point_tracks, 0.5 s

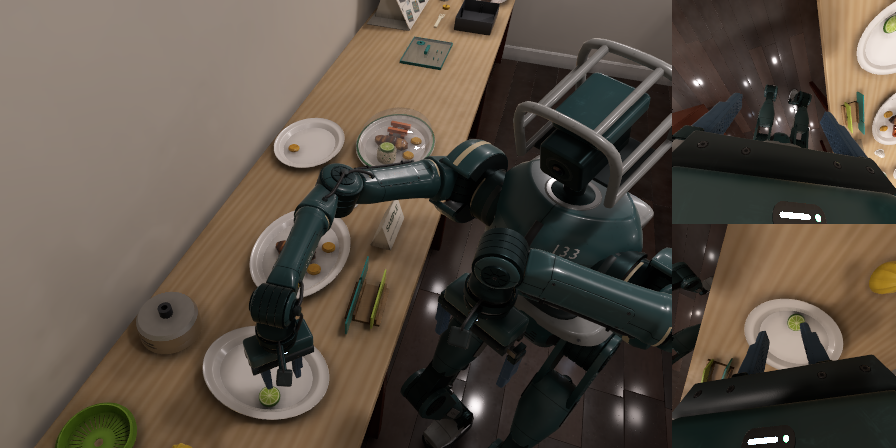R -97 276 1013, 0 72 70, -91 29 -30, 44. L 206 193 846, 0 72 69, -64 -53 55, 110. Base. Camera 1039, 0 -72 -69
0: (276.8, 336.9, 0.929)
1: (297.9, 368.1, 1.023)
2: (264.8, 381.3, 1.004)
10: (486.0, 300.9, 0.763)
11: (439.1, 323.0, 0.882)
12: (505.7, 379.5, 0.810)
base: (0.000, 0.000, 0.000)

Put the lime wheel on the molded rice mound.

0: (277.0, 334.7, 0.931)
1: (297.9, 366.5, 1.024)
2: (264.9, 379.6, 1.005)
10: (485.8, 298.0, 0.765)
11: (439.0, 320.8, 0.884)
12: (505.6, 376.8, 0.812)
base: (-0.002, -0.002, -0.003)
